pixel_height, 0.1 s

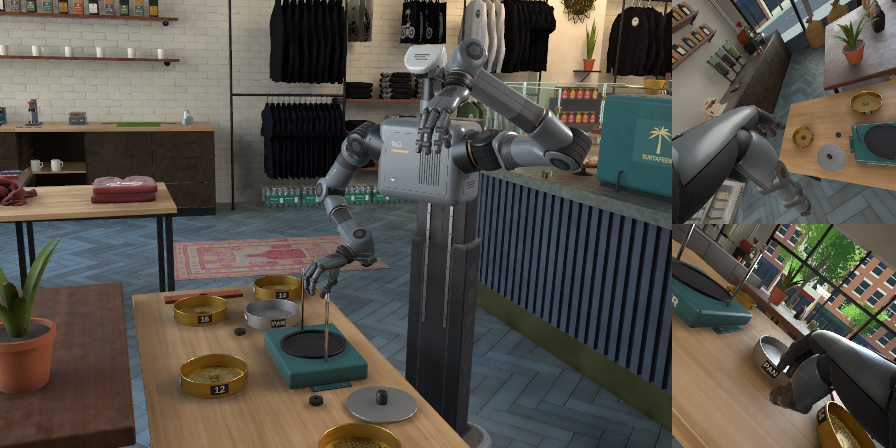R -43 677 1921, -34 91 -24, -76 -41 -50, 28, tips 17 25 124, 26 69 124, 6 69 125, -15 69 121. L 229 172 1492, 0 100 0, 58 0 82, 96, tips 17 13 122, 29 -106 123, 6 -107 125, -18 -107 121. Base. Camera 746, 0 23 97, 100 -2 0

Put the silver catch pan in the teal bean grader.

R316291069500502500501t500500500i500500500m500500500r500500500 L435144574 B500500500
